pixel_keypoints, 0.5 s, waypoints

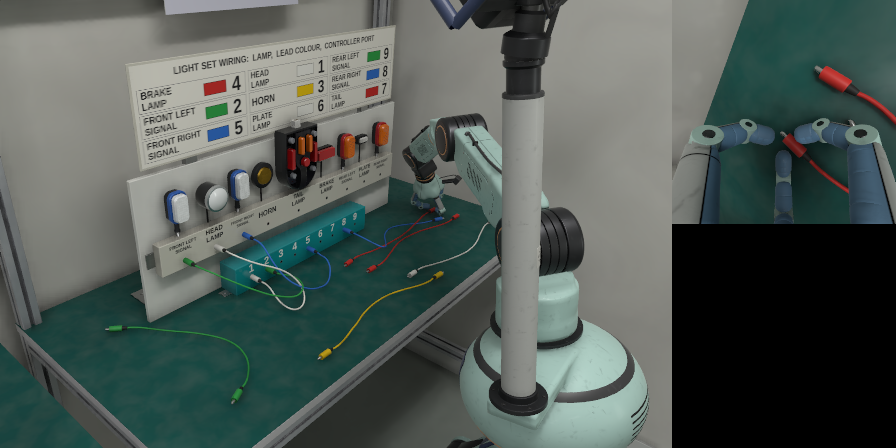R 318 -54 1836, 31 60 74, -55 75 -37, 25, tips 0 -20 132, 19 10 133, -18 10 133. Base. Camera 774, 2 -90 -44

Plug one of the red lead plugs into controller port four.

R578433477589461480581480477t500500500i500500500m500500500 B500500500
